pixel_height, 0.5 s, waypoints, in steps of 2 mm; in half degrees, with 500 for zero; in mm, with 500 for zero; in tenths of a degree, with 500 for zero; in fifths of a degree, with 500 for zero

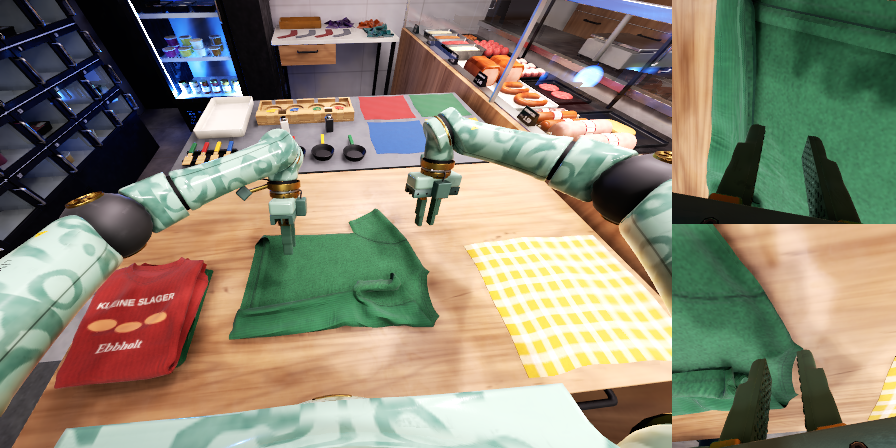R 225 440 361, 0 93 -37, 99 6 16, 22. L -110 448 290, 1 86 -51, -2 51 86, 30. Base. Head -4 52. Camera 1351, 0 78 62, 100 0 0

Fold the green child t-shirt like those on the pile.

R419215455505485504503 L286242451504469513503 B500500500
